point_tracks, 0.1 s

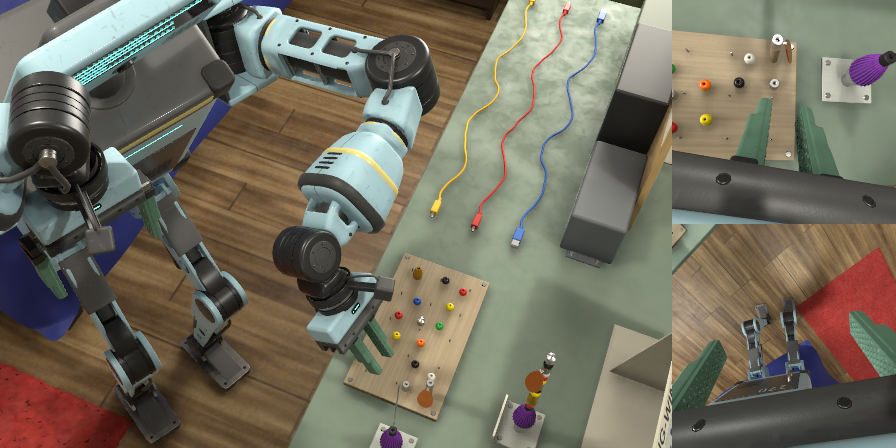R -252 34 887, 1 59 81, -75 53 -38, 110. L 62 193 1171, 48 74 47, -55 67 -50, 23. Base. Camera 1142, -1 -59 -81
0: (75.6, 185.4, 0.791)
1: (154.4, 222.7, 0.912)
2: (51.8, 287.6, 0.862)
10: (337.7, 299.0, 1.115)
11: (370.0, 367.9, 1.161)
12: (385.4, 345.7, 1.182)
base: (0.000, 0.000, 0.000)

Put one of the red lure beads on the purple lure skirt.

0: (75.7, 185.2, 0.791)
1: (154.5, 222.6, 0.912)
2: (51.8, 287.5, 0.862)
10: (347.0, 276.0, 1.150)
11: (379.8, 341.5, 1.199)
12: (392.8, 319.5, 1.221)
